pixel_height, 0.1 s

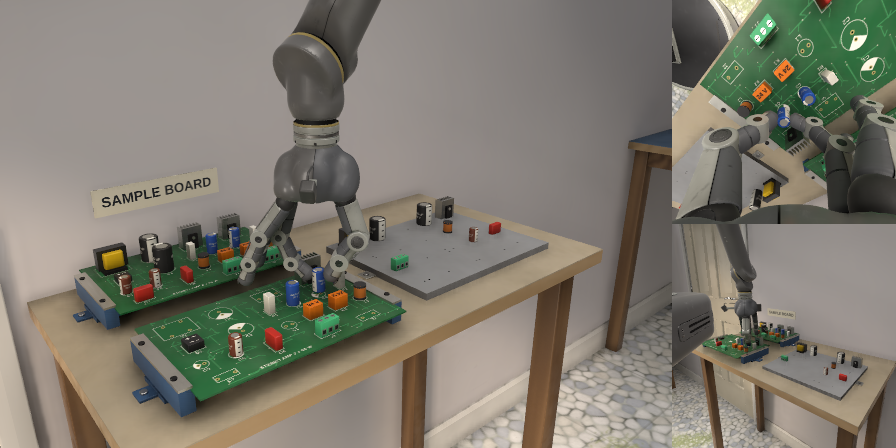R -32 337 756, -2 100 0, -99 -2 14, 13, tips 0 -20 175, 30 95 176, 0 17 177, -30 95 176. Base. Camera 404, -1 34 94, 100 2 0

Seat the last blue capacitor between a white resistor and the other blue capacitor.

R317268063500500500487t500507498i500501500m500488496r500501500 B500500500
